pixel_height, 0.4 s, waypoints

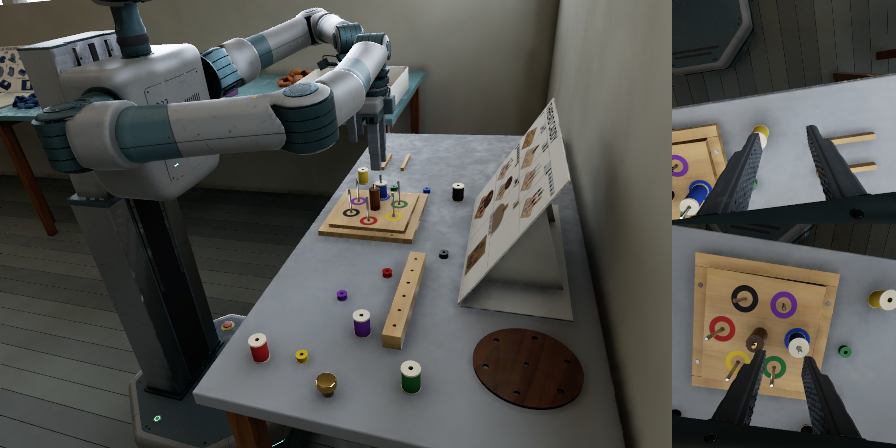R 61 450 1067, 1 100 0, 33 0 95, 42. L 13 453 1286, 0 100 0, 33 0 94, 52. Base. Camera 583, -5 50 86, 100 10 0

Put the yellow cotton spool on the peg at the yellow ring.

R373188126500500500510 L361156081500500500500 B500500500
